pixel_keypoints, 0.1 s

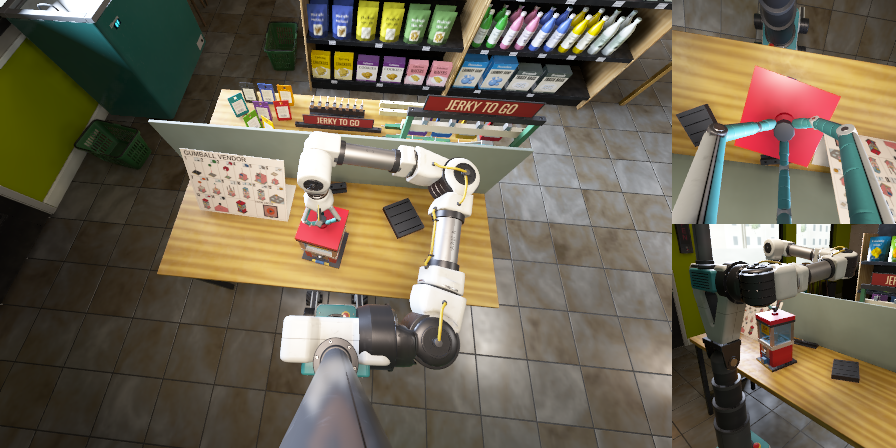R -48 -15 861, 1 36 93, -89 -42 17, 28, tips 0 -20 199, 18 10 200, -17 10 199. Base. Camera 1125, 0 -36 -93

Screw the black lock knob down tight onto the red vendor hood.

R483469500488497499482487501t500506499i493497498m507496498 B500500500
